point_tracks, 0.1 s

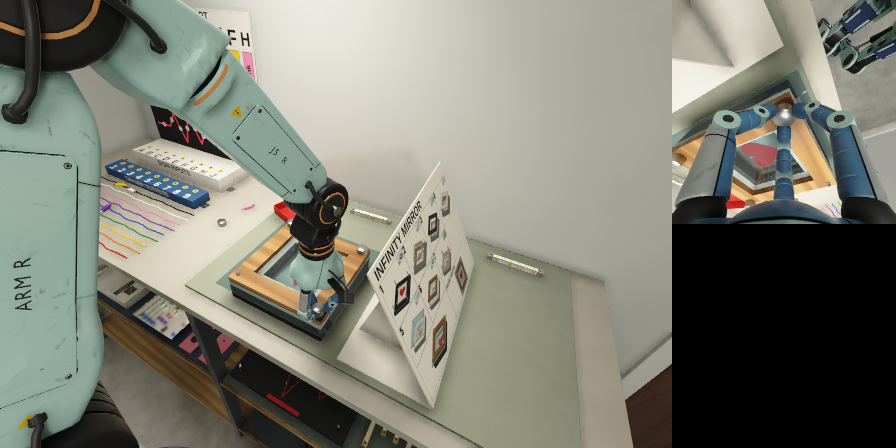R -36 162 621, -2 80 60, -100 2 -7, 20, tips 0 -18 147, 16 9 146, -15 8 146. Base. Camera 1445, 3 -79 -61
0: (315.8, 261.1, 0.548)
1: (326.8, 305.0, 0.622)
2: (306.4, 305.7, 0.620)
3: (0.000, -0.018, 0.147)
4: (0.016, 0.009, 0.146)
5: (-0.015, 0.008, 0.146)
base: (0.000, 0.000, 0.000)

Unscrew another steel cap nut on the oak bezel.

0: (315.8, 261.2, 0.548)
1: (322.0, 303.2, 0.625)
2: (310.5, 308.0, 0.615)
3: (0.000, -0.002, 0.139)
4: (0.000, -0.004, 0.136)
5: (0.003, -0.001, 0.135)
